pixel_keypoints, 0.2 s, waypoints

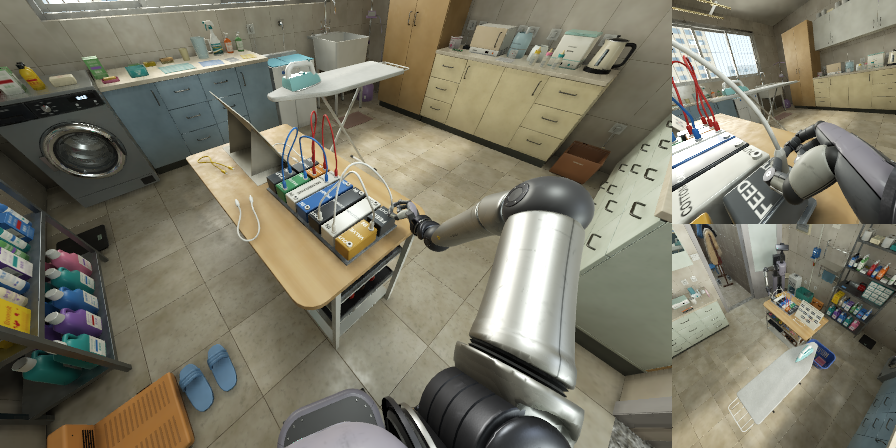R 179 -48 750, -75 -5 66, 48 -72 49, 1, tips 20 30 90, 15 49 92, 6 38 53, -8 36 47. Base. Head -18 48. Camera 1375, 0 -67 -74

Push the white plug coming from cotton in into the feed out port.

R587482509551483512552480506t499523484i507476480m500500500r499500500 B500500500 E499500
